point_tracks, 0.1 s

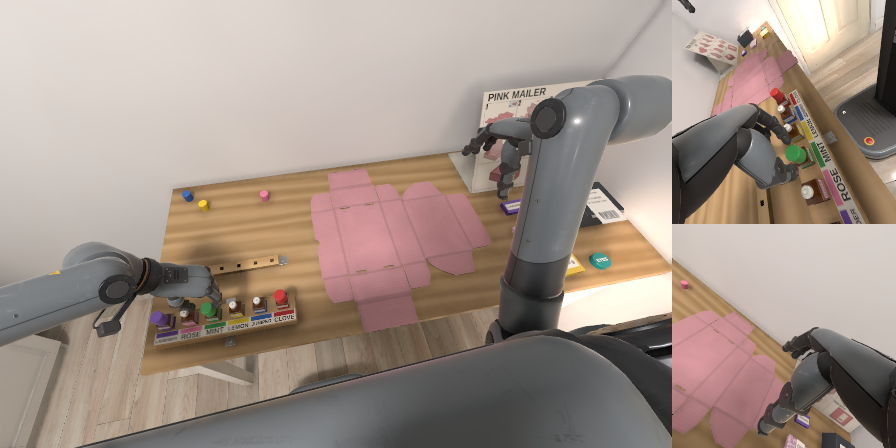R 291 -105 540, 0 56 83, -21 -81 54, 96, tips 17 -13 122, 29 106 123, 6 107 125, -18 107 121. L -293 174 617, -10 58 80, -94 21 -27, 18, tips 17 -22 123, 26 -70 125, 6 -44 75, -13 -41 67. Base. Camera 712, 0 -55 -83
0: (520.2, 113.7, 0.441)
1: (502.1, 191.0, 0.509)
2: (471.6, 148.3, 0.572)
3: (0.017, -0.013, 0.122)
4: (0.029, 0.106, 0.123)
5: (0.006, 0.107, 0.125)
6: (-0.018, 0.107, 0.121)
10: (183.8, 278.7, 0.520)
11: (192.6, 304.4, 0.612)
12: (211.1, 299.5, 0.622)
13: (0.017, -0.022, 0.123)
14: (0.026, -0.070, 0.125)
15: (0.006, -0.044, 0.075)
16: (-0.013, -0.041, 0.067)
base: (0.000, 0.000, 0.000)

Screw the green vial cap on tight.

0: (520.2, 113.6, 0.441)
1: (502.1, 191.0, 0.509)
2: (471.6, 148.3, 0.572)
10: (182.8, 278.2, 0.522)
11: (193.3, 307.8, 0.609)
12: (210.4, 297.6, 0.625)
13: (0.016, -0.022, 0.124)
14: (0.025, -0.069, 0.125)
